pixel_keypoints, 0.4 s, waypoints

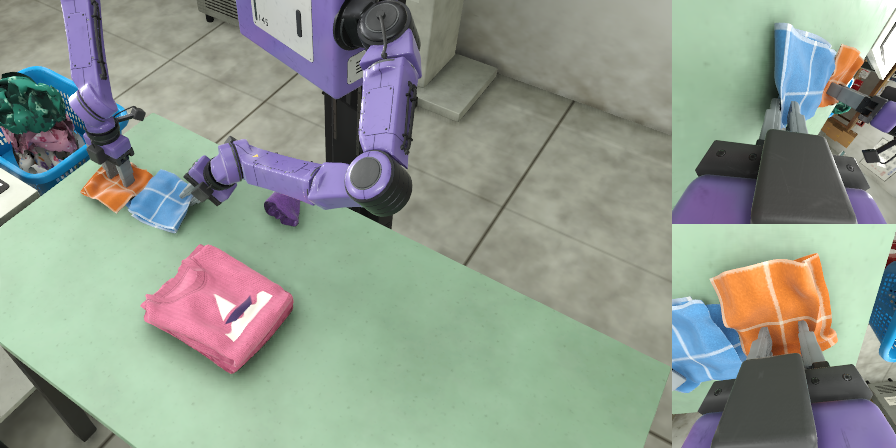R -499 -111 1438, 0 65 76, -84 -41 35, 40. L -324 -63 1381, -62 29 73, -69 -64 -33, 14. Base. Camera 1835, 0 -65 -76

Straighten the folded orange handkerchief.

R272371502295435502277421502 L384430498352451498363466498 B500500500
